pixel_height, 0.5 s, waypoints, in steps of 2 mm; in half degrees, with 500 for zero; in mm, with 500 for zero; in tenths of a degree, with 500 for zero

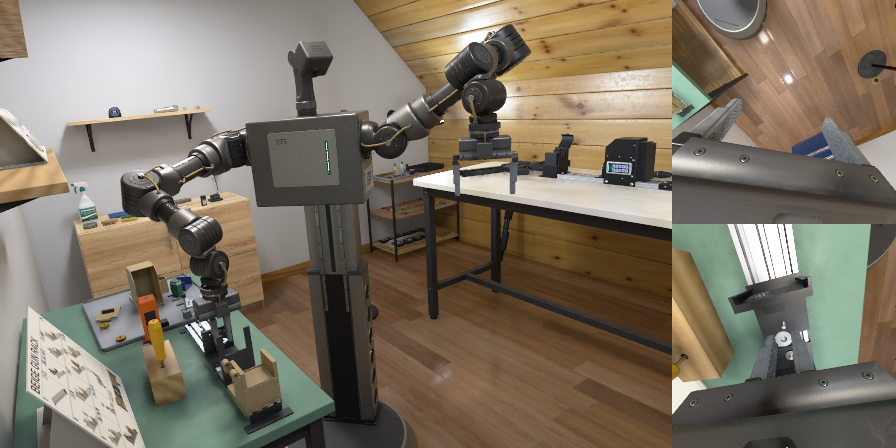R -352 587 1096, 1 100 0, 85 0 53, 21. L 324 245 1064, 0 100 0, 97 0 -25, 110. Base. Camera 1527, -2 27 96, 100 9 0

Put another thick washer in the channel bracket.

R223343461500498500492 L484188641 B500500501
